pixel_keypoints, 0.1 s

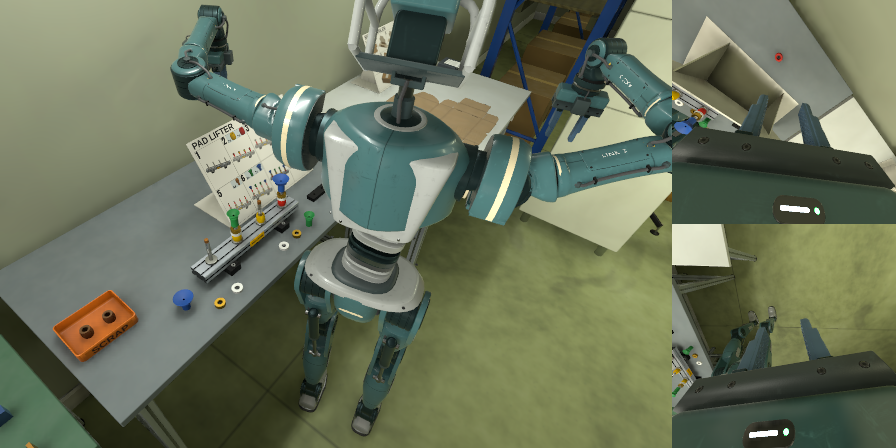R 592 -238 1003, -7 70 71, 93 30 -20, 46. L -376 -458 1260, -6 70 71, 5 -71 70, 44. Base. Camera 1734, 7 -70 -71

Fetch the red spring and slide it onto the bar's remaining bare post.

R746300500 L374260519382306517380320518 B500500500
